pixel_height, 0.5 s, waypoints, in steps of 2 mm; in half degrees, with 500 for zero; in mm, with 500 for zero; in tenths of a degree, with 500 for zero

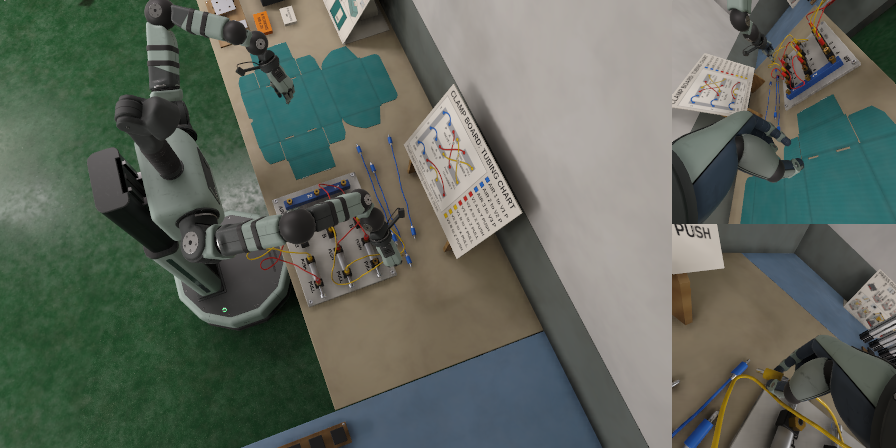R 128 1532 441, 20 97 13, 35 5 -94, 4, tips 12 26 104, 13 47 105, 5 38 53, -8 35 48. L -228 1420 953, -1 100 0, -72 0 69, 13, tips 12 -22 104, 13 -57 106, 6 -37 62, -8 -34 55. Base. Camera 2408, -4 94 34, 100 4 0

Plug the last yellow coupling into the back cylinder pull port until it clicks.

R395254455504435531496t501513496i502488495m500500500r500501499 L282097494500500500501t500500500i500500500m500500500r500500499 B500499500
